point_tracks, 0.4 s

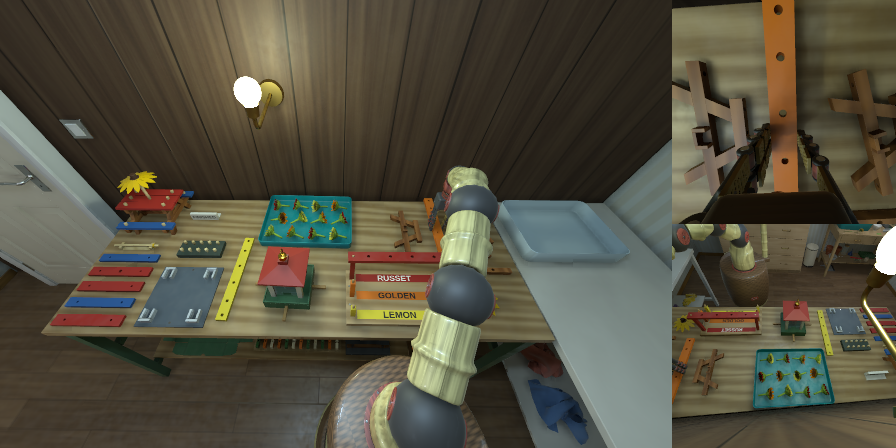R 465 4 1164, 1 66 75, 100 2 -3, 39. Base. Camera 927, 0 -67 -75
0: (444.1, 205.2, 1.074)
1: (429.4, 223.7, 1.165)
2: (442.4, 224.0, 1.163)
base: (0.000, 0.000, 0.000)

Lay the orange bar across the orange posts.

0: (451.3, 188.2, 0.996)
1: (436.4, 208.5, 1.090)
2: (447.4, 210.5, 1.082)
